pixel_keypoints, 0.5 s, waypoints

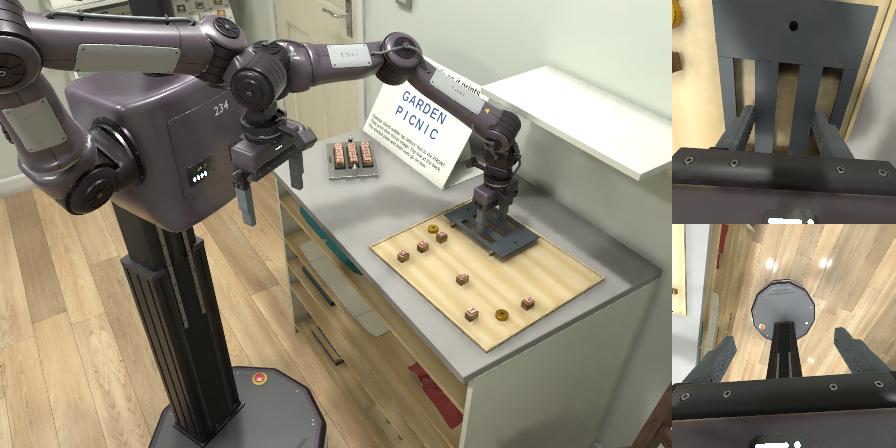R -103 -41 999, 4 79 62, -59 52 -62, 110. L 398 -3 1550, 4 79 61, 83 -37 41, 63. Base. Camera 1004, -4 -79 -62

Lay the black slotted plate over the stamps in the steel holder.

R428367500462434500411492500 L637423505643474503622489506 B500500500
